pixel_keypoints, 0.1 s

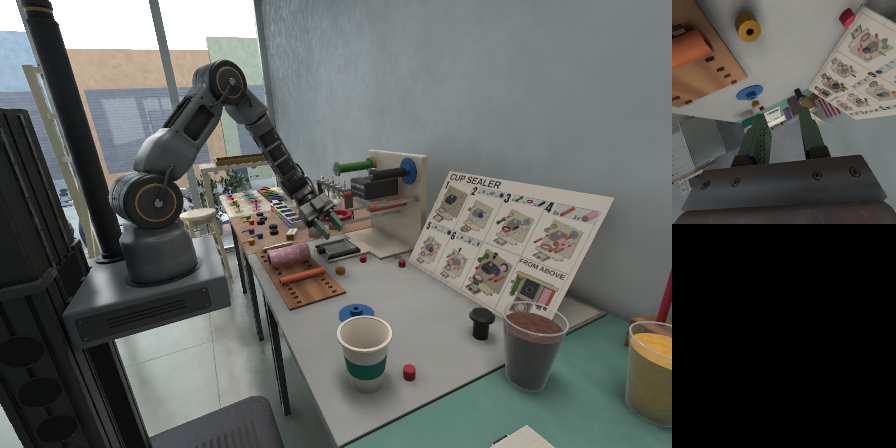R -10 16 915, 62 72 -29, 77 -51 38, 36. Base. Camera 452, -7 -95 -32

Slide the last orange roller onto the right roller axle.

R471465497483520499500506491
